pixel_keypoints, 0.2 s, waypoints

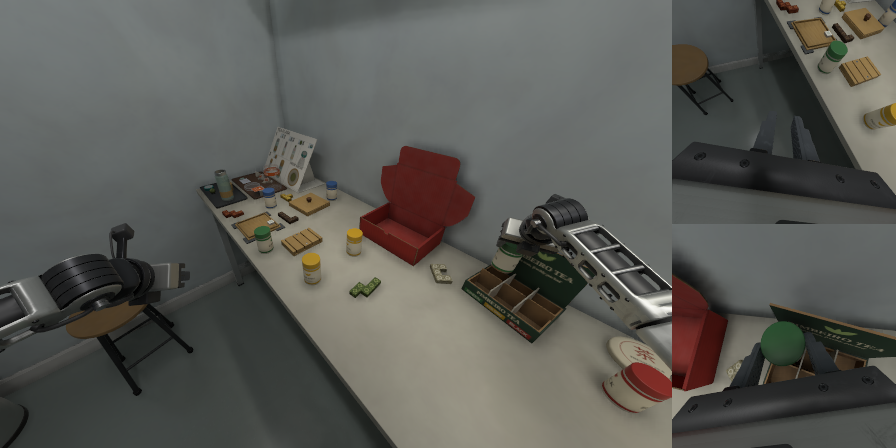R 489 61 614, 30 36 89, 87 29 -41, 55. L -360 119 507, -10 19 98, 99 -7 11, 22. Base. Camera 1359, 0 -83 -56

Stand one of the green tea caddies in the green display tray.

R693521520659533514687546520 L301581500 B500500500
